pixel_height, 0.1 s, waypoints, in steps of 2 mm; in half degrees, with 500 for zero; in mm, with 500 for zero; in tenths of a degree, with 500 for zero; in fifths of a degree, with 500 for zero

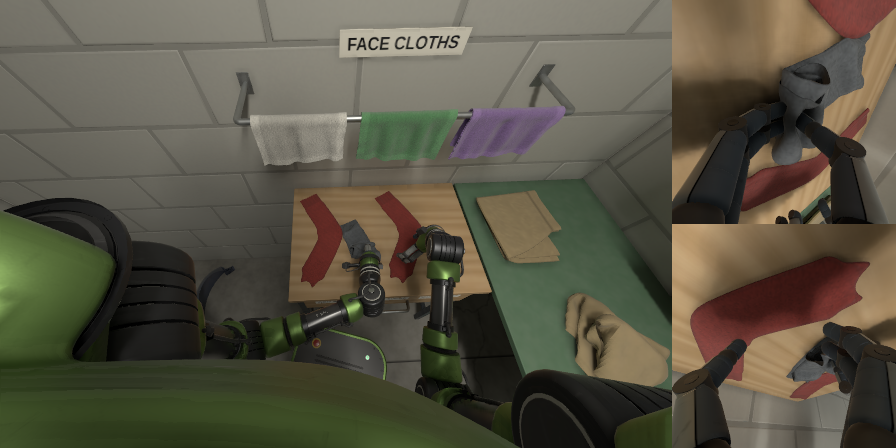R 259 767 351, -27 94 21, -61 0 -79, 84, tips 0 -51 146, 12 50 147, -12 50 147. L 108 815 328, 4 84 55, 5 -55 84, 7, tips 0 19 147, 12 -5 147, -12 -5 147. Base. Head 14 60. Camera 1637, 0 87 50, 100 0 0

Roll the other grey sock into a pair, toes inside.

R409245435499499500501t500500500i500499500m500500500 L365259411501499500493t500468484i500523487m500523487 B500500500 E501500
